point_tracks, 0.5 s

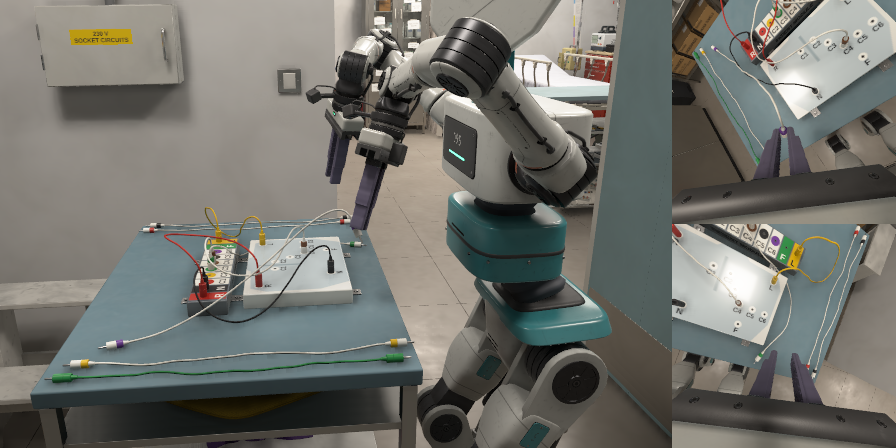R -6 -115 1407, -17 85 51, -29 -53 80, 26. L 44 -3 1109, -27 96 9, 37 1 93, 13. Base. Camera 523, -2 -95 -32
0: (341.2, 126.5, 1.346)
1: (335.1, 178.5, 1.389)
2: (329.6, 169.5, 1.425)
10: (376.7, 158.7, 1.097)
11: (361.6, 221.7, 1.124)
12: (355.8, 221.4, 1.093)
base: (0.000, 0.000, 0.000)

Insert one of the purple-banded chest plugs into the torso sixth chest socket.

0: (319.6, 158.2, 1.405)
1: (352.7, 197.1, 1.431)
2: (349.1, 191.1, 1.472)
10: (364.7, 151.0, 1.187)
11: (331.9, 196.5, 1.237)
12: (328.4, 197.7, 1.218)
